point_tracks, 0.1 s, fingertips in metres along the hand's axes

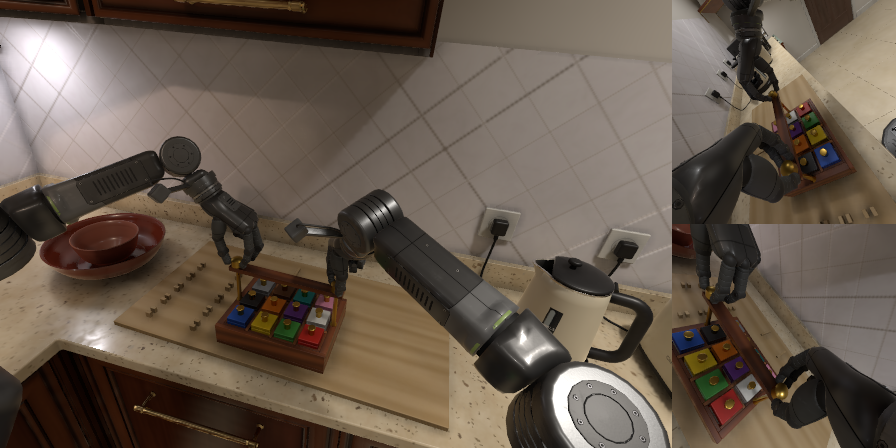R 3 114 657, -8 87 48, -14 -49 86, 21, tips 15 30 124, 24 65 125, 6 65 126, -10 40 66, -21 39 60. L -201 70 703, -8 87 48, -99 -14 10, 18, tips 21 -29 125, 24 -62 126, 4 -62 125, -10 -42 56, -22 -41 51. Base. Camera 588, 8 -87 -49
0: (342.3, 228.7, 0.599)
1: (338.1, 290.0, 0.640)
2: (335.1, 276.4, 0.675)
3 thumb: (0.015, 0.030, 0.124)
4 index: (0.024, 0.065, 0.125)
5 middle: (0.006, 0.065, 0.126)
6 ring: (-0.010, 0.040, 0.066)
7 little: (-0.021, 0.039, 0.060)
10: (232.4, 204.5, 0.645)
11: (227.4, 255.9, 0.705)
12: (245.2, 258.7, 0.701)
13 thumb: (0.021, -0.029, 0.125)
14 index: (0.024, -0.062, 0.126)
15 middle: (0.004, -0.062, 0.125)
16 ring: (-0.010, -0.042, 0.056)
17 little: (-0.022, -0.041, 0.051)
base: (0.000, 0.000, 0.000)

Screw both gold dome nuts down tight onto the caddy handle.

0: (342.3, 228.8, 0.599)
1: (337.7, 289.8, 0.641)
2: (335.4, 276.8, 0.674)
5 middle: (0.006, 0.065, 0.125)
6 ring: (-0.010, 0.040, 0.065)
10: (232.6, 204.8, 0.645)
11: (226.1, 257.6, 0.700)
12: (246.3, 257.6, 0.705)
13 thumb: (0.021, -0.029, 0.124)
14 index: (0.024, -0.065, 0.126)
15 middle: (0.004, -0.064, 0.124)
17 little: (-0.022, -0.041, 0.052)
